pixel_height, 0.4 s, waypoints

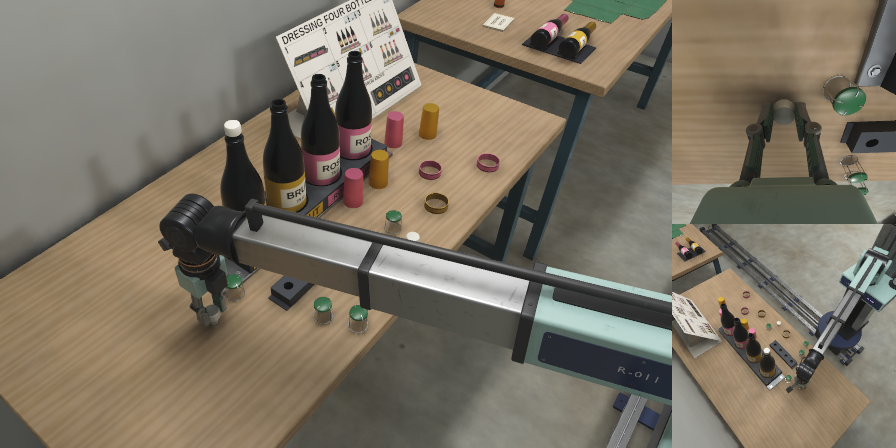R -234 873 661, 0 100 0, 62 0 78, 28. Camera 911, 0 70 71, 100 0 0

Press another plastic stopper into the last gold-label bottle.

R216275111500500500490
